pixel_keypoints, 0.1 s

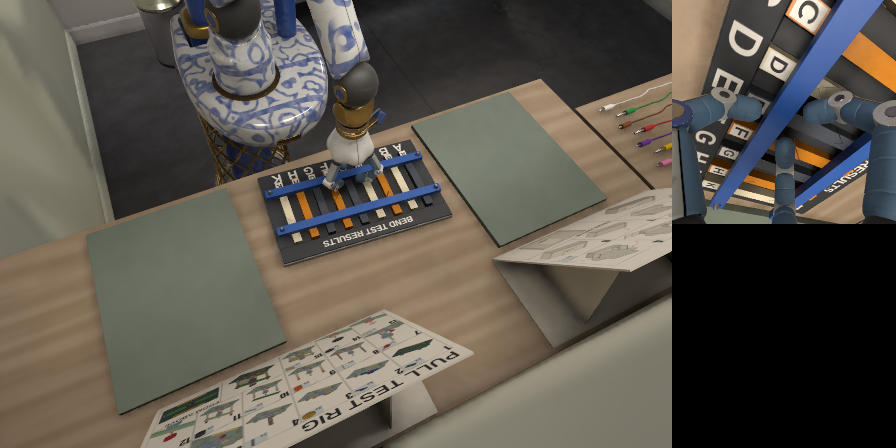R 24 -99 891, -3 52 86, 33 81 -48, 36, tips 0 -28 132, 21 14 132, -21 13 132. Base. Camera 751, 3 -50 -87

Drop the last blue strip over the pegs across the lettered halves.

R514366487505406494517445483t500492507i512506509m488506509 B500500500
